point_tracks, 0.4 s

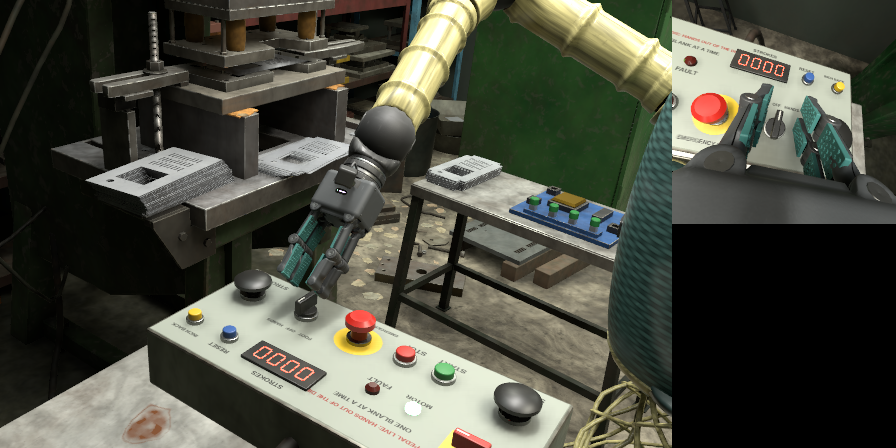R -38 67 905, -47 84 -27, -81 -29 51, 37. Base. Camera 1371, 6 -90 -42
0: (348.1, 199.1, 0.938)
1: (323.4, 280.0, 0.891)
2: (290.1, 266.1, 0.920)
base: (0.000, 0.000, 0.000)

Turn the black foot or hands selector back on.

0: (345.6, 213.3, 0.941)
1: (320.7, 294.7, 0.894)
2: (287.5, 280.3, 0.923)
